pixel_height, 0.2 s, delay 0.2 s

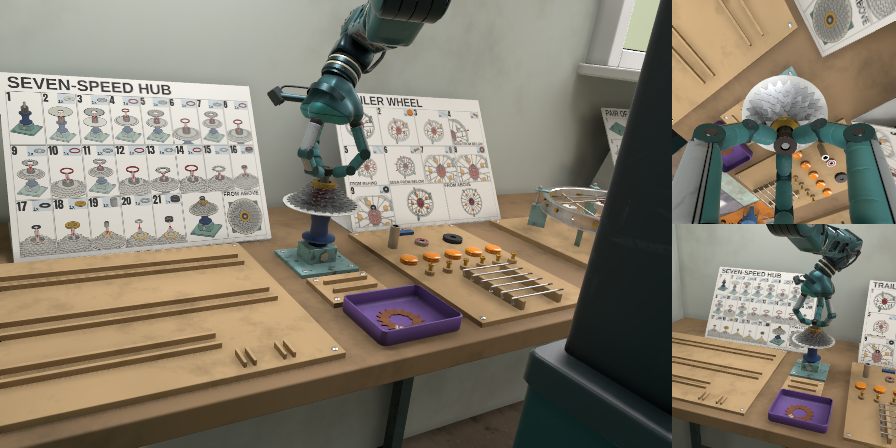R 6 220 899, 0 100 0, 56 0 83, 21, tips 0 -18 137, 17 10 137, -17 10 137. Base. Camera 367, 4 32 95, 99 -11 0

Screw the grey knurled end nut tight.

R324175147500566500483t500505496i491494494m507496496 B500500500
